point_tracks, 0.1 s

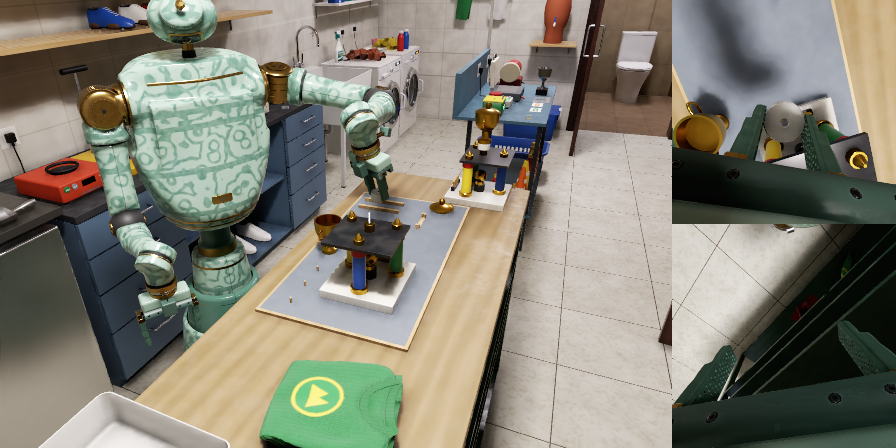R -403 266 1189, 3 89 46, 86 -26 44, 110. L 110 -81 1242, 27 75 60, 60 36 -72, 38. Base. Camera 1581, -3 -89 -46
0: (162.7, 290.6, 1.133)
1: (145.2, 340.0, 1.160)
2: (198.1, 321.1, 1.217)
10: (366.8, 152.6, 1.170)
11: (384.9, 195.2, 1.221)
12: (370.0, 188.1, 1.263)
base: (0.000, 0.000, 0.000)

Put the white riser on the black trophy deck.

0: (162.6, 290.6, 1.133)
1: (145.1, 340.0, 1.160)
2: (198.1, 321.1, 1.217)
10: (360.6, 151.7, 1.113)
11: (378.5, 196.0, 1.166)
12: (367.0, 190.0, 1.200)
